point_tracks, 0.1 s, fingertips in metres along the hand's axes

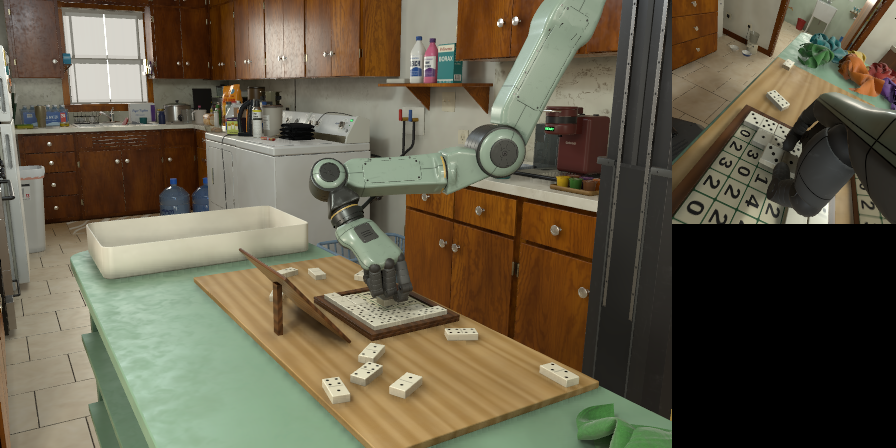R 105 144 1168, 20 92 33, 48 20 -86, 11, tips 23 35 129, 24 75 131, 8 54 76, -13 51 67. Camera 446, 0 -98 -22
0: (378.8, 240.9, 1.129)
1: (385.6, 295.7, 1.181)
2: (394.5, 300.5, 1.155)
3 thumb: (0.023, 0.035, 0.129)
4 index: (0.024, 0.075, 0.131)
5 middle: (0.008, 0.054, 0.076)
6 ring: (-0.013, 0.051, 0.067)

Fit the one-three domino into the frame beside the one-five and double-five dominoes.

0: (378.6, 241.6, 1.129)
1: (387.1, 297.2, 1.177)
2: (392.9, 300.4, 1.160)
3 thumb: (0.023, 0.039, 0.127)
4 index: (0.025, 0.070, 0.129)
